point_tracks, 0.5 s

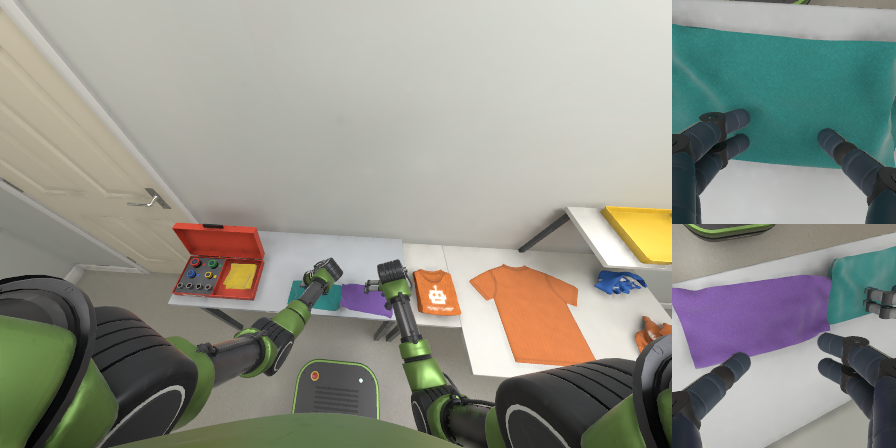R 161 273 901, -34 42 84, -92 -35 -20, 55, tips 0 -37 145, 12 35 146, -12 36 146. L -91 299 1020, 0 59 81, -99 -9 7, 55, tips 0 37 145, 12 -36 147, -12 -36 147. Base. Camera 1036, 0 -59 -81
0: (391.7, 285.1, 0.800)
1: (383.3, 293.5, 0.908)
2: (366.9, 288.1, 0.893)
3: (0.000, -0.037, 0.145)
4: (0.012, 0.035, 0.146)
5: (-0.012, 0.036, 0.146)
10: (312.8, 278.4, 0.923)
11: (306.8, 287.8, 1.023)
12: (323.1, 289.7, 1.017)
13: (0.000, 0.037, 0.145)
14: (0.012, -0.036, 0.147)
15: (-0.012, -0.036, 0.147)
base: (0.000, 0.000, 0.000)

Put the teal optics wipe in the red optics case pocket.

0: (391.6, 285.1, 0.801)
1: (383.2, 293.5, 0.909)
2: (366.8, 288.2, 0.893)
10: (313.1, 279.5, 0.931)
11: (307.1, 288.6, 1.031)
12: (323.3, 290.5, 1.025)
